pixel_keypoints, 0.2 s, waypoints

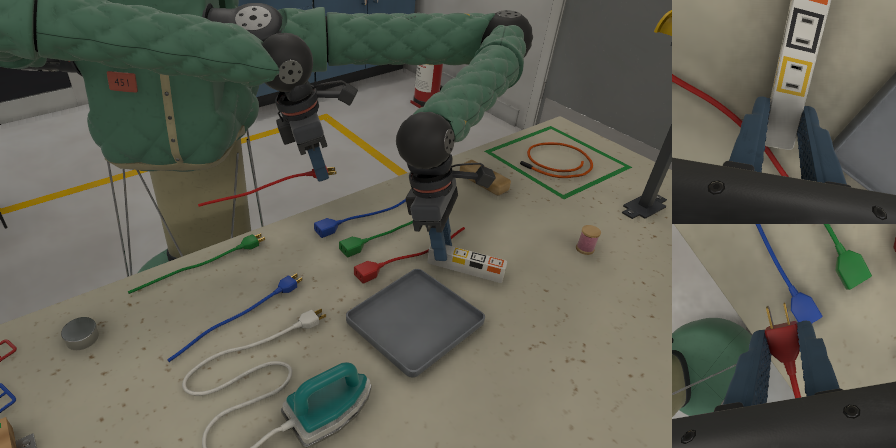R -29 -99 994, 25 73 64, 21 60 -77, 23. L 186 42 966, 23 82 52, -39 57 -72, 23. Camera 1462, 0 -79 -62

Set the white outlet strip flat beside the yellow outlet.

R464331500482412491484421509 L595447500604540508606530491
